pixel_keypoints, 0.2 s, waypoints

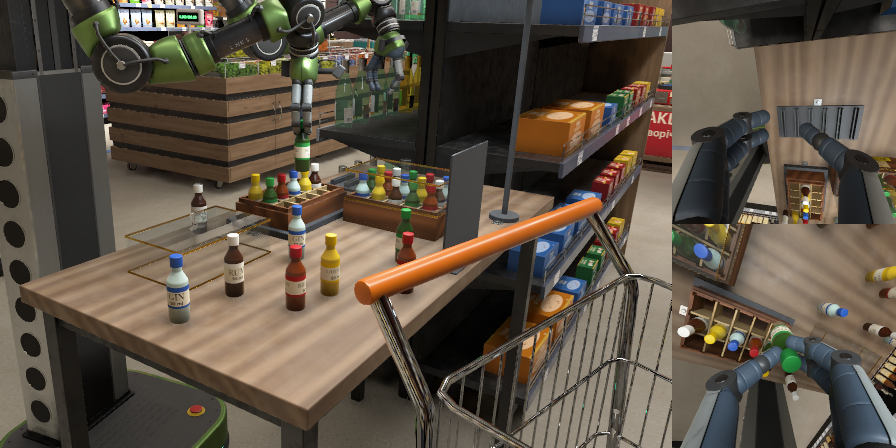R -68 -200 1253, -3 99 15, -5 15 -99, 4, tips 0 -9 144, 12 11 145, -12 13 146. L 129 -380 1694, -15 90 42, 73 38 -57, 32, tips 0 26 145, 12 -24 147, -12 -24 147. Base. Camera 1283, 3 -95 -32

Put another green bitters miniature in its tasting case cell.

R454256541455342538454342543t500515493i500488495m500485494 L553230500553300498537291501t500500500i500499500m500500500 B500499500
